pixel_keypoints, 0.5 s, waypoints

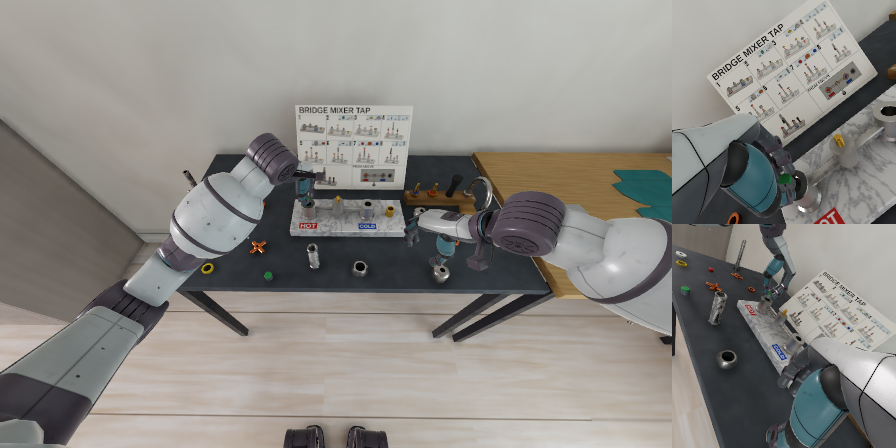R 233 68 596, 0 61 79, -54 -67 52, 56, tips 22 20 153, 34 96 154, 9 96 154. L -99 -88 721, 0 62 79, -12 78 -62, 10, tips 21 -42 153, 34 -73 155, 8 -71 154. Base. Head 1 52. Camera 1407, 0 -62 -78

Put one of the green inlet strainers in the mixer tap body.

R602495499596550503577523497t500500500i500499500m500501500 L466413500469462505470455496t502489497i498509497m501502499 B501500500
